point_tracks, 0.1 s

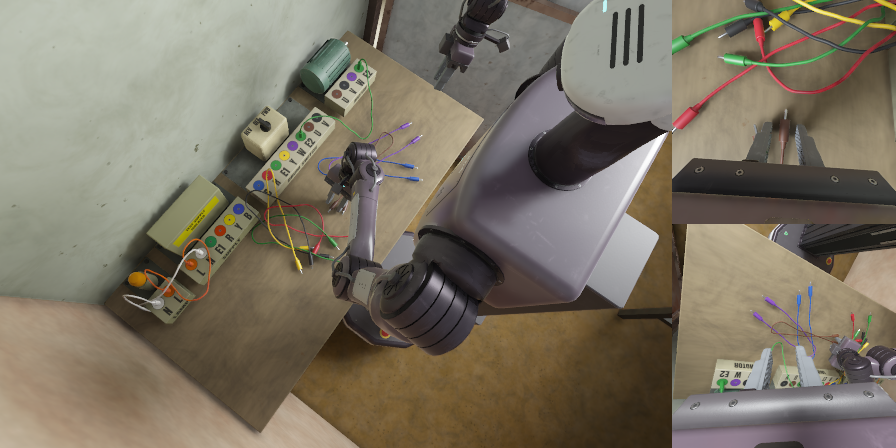R 269 -373 1001, -28 49 82, -12 83 -54, 30. L -4 -61 1157, -33 56 76, -77 -63 13, 30. Base. Camera 1939, 5 -25 -97
0: (463.8, 38.5, 0.902)
1: (438.1, 73.6, 1.014)
2: (438.4, 85.7, 0.987)
10: (347.9, 176.9, 1.066)
11: (327.4, 197.7, 1.160)
12: (340.2, 208.0, 1.154)
base: (0.000, 0.000, 0.000)

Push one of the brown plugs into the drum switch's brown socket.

10: (347.7, 177.0, 1.066)
11: (331.1, 200.9, 1.158)
12: (336.2, 205.0, 1.156)
